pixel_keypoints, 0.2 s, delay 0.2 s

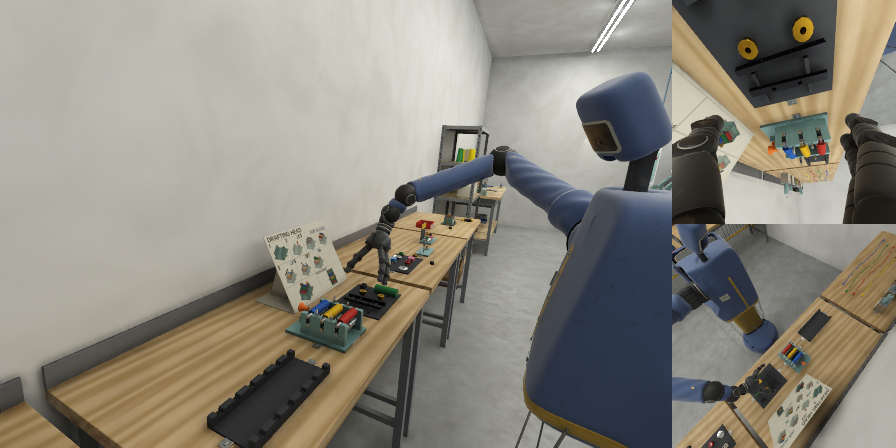R 112 189 1315, -41 88 -24, 67 11 -73, 152, tips 0 -92 177, 15 91 178, -15 91 178. Base. Camera 1455, 5 -98 -21

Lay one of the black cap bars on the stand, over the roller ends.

R540550539512585514551597541i500500500m500500500 B500500500
